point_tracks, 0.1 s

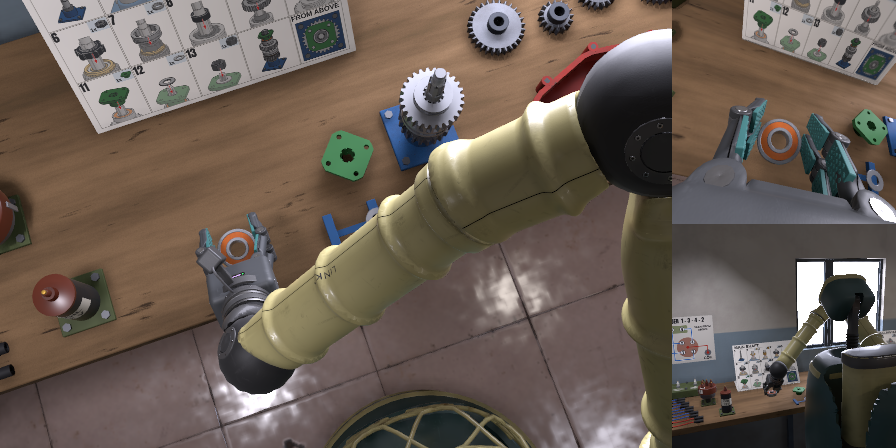R -139 24 991, -23 -52 82, 94 -33 6, 55. Base. Camera 1822, 0 -20 -98
0: (244.3, 293.3, 0.892)
1: (206.7, 249.9, 0.989)
2: (259.3, 231.6, 0.993)
base: (0.000, 0.000, 0.000)

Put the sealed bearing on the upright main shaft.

0: (271.8, 269.1, 0.870)
1: (234.3, 225.7, 0.967)
2: (281.0, 209.7, 0.970)
